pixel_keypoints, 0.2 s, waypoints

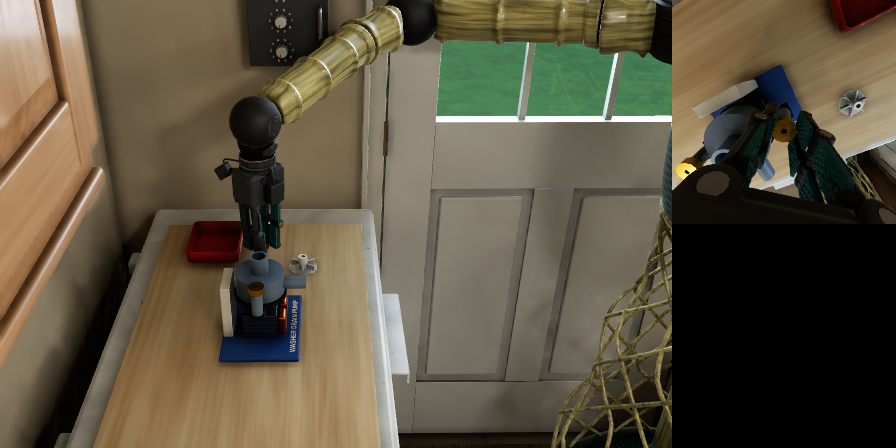R -136 28 1370, 0 86 51, 67 -38 64, 23. Base. Camera 1738, 0 -86 -51

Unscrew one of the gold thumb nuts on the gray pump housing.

R422435500422530499430514501 B500500500
